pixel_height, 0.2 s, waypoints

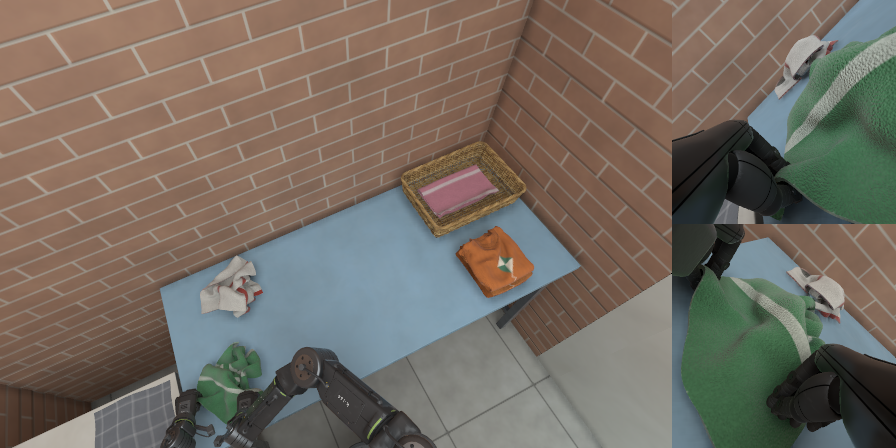R -369 1309 146, 0 100 -1, -25 1 97, 0, tips 12 39 104, 19 40 105, 3 38 106, -11 38 102, -23 40 92. L -538 1312 172, -7 97 25, 25 26 -93, 0, tips 12 -28 105, 17 -40 105, 6 -41 107, -10 -38 102, -24 -40 92. Base. Camera 1328, -6 85 52, 100 7 0

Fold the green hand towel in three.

R249405016500500500500t504527486i496485492m501493496r500500500l500501500 L199397013500500500500t504471487i498514493m498510494r500500500l500499500 B500500500
